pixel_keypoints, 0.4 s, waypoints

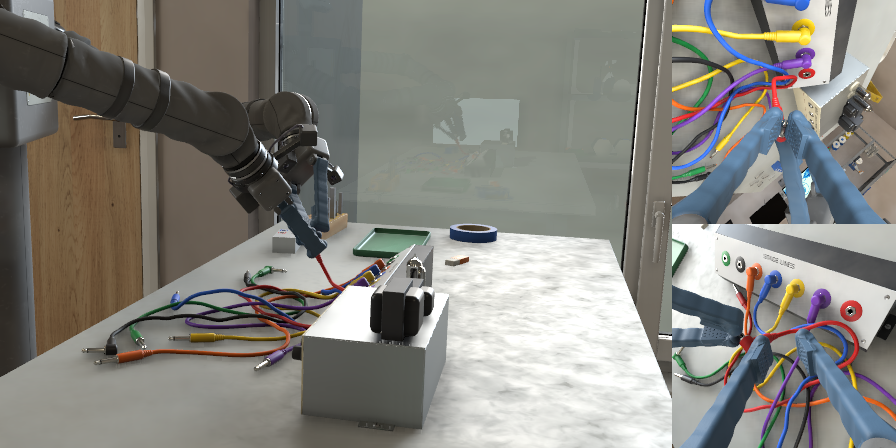R -41 24 1242, 47 63 62, 44 45 -78, 25. L -33 5 1309, 19 79 -58, 61 -56 -56, 5. Camera 388, 2 -98 -18

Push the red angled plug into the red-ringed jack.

R428446491458503501479517506 L474424513484500510475509506
